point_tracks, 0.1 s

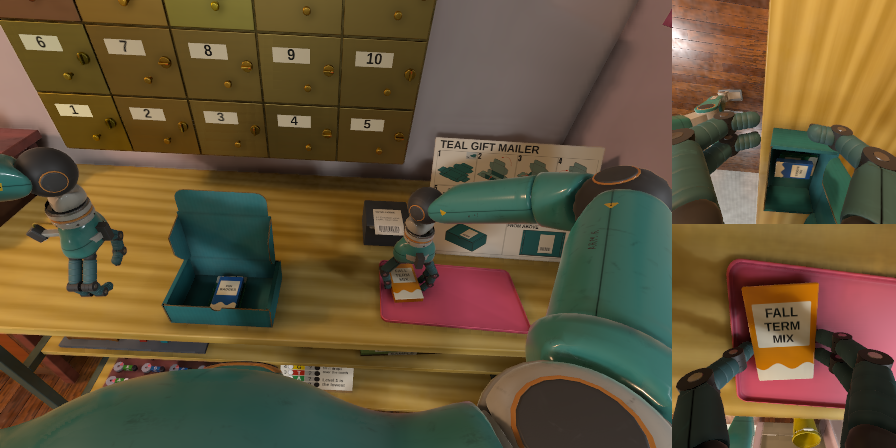R 165 140 806, -4 75 66, 100 -3 9, 66, tips 0 -42 146, 12 41 147, -12 41 147. L -431 100 647, -4 75 66, -5 -66 75, 46, tips 0 32 130, 12 -31 130, -12 -31 130. Base. Camera 651, 4 -75 -66
0: (414.1, 246.4, 0.727)
1: (386.7, 282.6, 0.802)
2: (421.8, 281.1, 0.810)
3: (0.000, -0.042, 0.146)
4: (0.012, 0.041, 0.147)
5: (-0.012, 0.041, 0.147)
10: (82.0, 229.1, 0.568)
11: (117.6, 262.3, 0.672)
12: (102.3, 289.1, 0.623)
13: (0.000, 0.032, 0.130)
14: (0.012, -0.031, 0.130)
15: (-0.012, -0.031, 0.130)
base: (0.000, 0.000, 0.000)

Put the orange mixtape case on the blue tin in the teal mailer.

0: (414.1, 246.5, 0.727)
1: (390.1, 282.6, 0.803)
2: (418.3, 281.4, 0.809)
3: (0.000, -0.029, 0.144)
4: (0.012, 0.032, 0.146)
5: (-0.012, 0.032, 0.146)
10: (82.0, 229.0, 0.568)
11: (117.6, 262.2, 0.672)
12: (102.2, 289.1, 0.623)
